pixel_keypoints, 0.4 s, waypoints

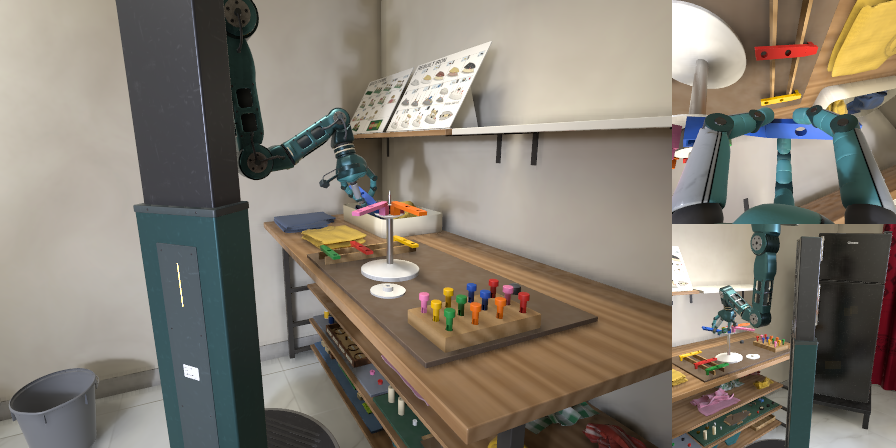R 84 -81 1184, 36 70 62, 3 -67 74, 30, tips 0 -22 151, 18 10 151, -22 13 152. Base. Camera 401, -3 -98 -21

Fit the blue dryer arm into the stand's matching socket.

R519386464527446459522440453t500499500i499500500m504498498 B500500500
